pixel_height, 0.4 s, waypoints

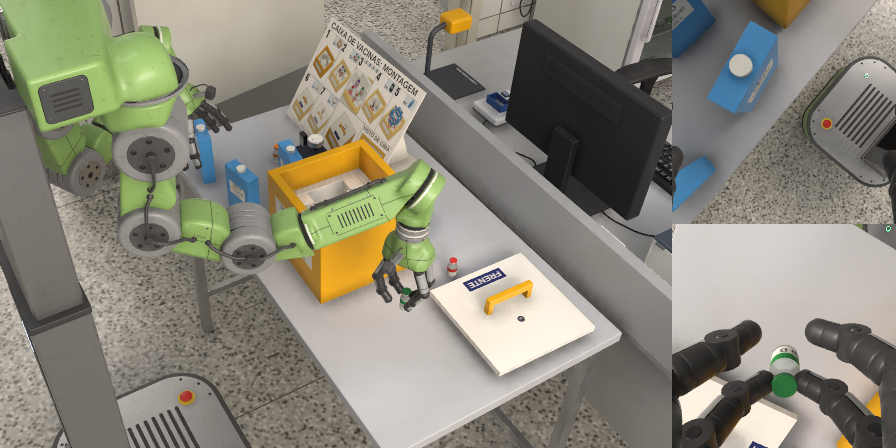R 142 1152 1038, -4 100 -9, -86 1 51, 25, tips 18 -20 146, 18 21 146, -18 13 148, -18 -14 148. L -276 1127 1463, 37 92 -15, -35 -1 -94, 126, tips 18 74 147, 18 -74 147, -18 -74 147, -18 74 147. Base. Camera 1355, 1 68 73, 100 -1 0

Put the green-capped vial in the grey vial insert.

R400246233501556500499t500500500i500500500m500483493r500517493 L205144228500500500500 B500500500
